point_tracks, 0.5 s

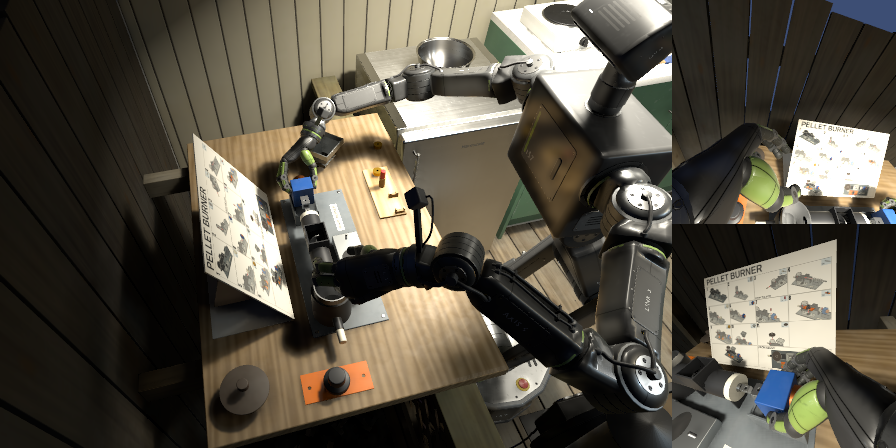R -95 -102 1226, 21 98 4, -96 21 -17, 51, tips 15 13 124, 21 79 125, 4 79 126, -14 79 121, -27 74 109. L 2 59 771, -37 -10 92, 87 -38 31, 46, tips 15 -16 124, 23 -77 126, 6 -78 125, -10 -40 66, -22 -39 60. Base. Camera 970, 0 -64 -77
0: (290.7, 142.4, 1.222)
1: (312.7, 183.1, 1.233)
2: (287.4, 188.2, 1.220)
3: (0.015, 0.013, 0.124)
4: (0.021, 0.079, 0.125)
5: (0.004, 0.079, 0.126)
6: (-0.014, 0.079, 0.121)
7: (-0.027, 0.074, 0.109)
10: (366.5, 271.4, 0.660)
11: (352.4, 249.8, 0.781)
12: (318.9, 265.5, 0.761)
13: (0.015, -0.016, 0.124)
14: (0.023, -0.077, 0.126)
15: (0.006, -0.078, 0.125)
16: (-0.010, -0.040, 0.066)
17: (-0.022, -0.039, 0.060)
base: (0.000, 0.000, 0.000)

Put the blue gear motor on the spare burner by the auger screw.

0: (291.6, 144.9, 1.215)
1: (311.1, 186.4, 1.224)
2: (290.9, 190.5, 1.214)
3: (0.017, 0.037, 0.120)
4: (0.021, 0.066, 0.123)
5: (0.004, 0.070, 0.124)
6: (-0.014, 0.076, 0.121)
10: (366.7, 271.4, 0.660)
11: (352.6, 249.6, 0.781)
12: (319.0, 265.4, 0.761)
16: (-0.010, -0.040, 0.065)
17: (-0.022, -0.039, 0.059)
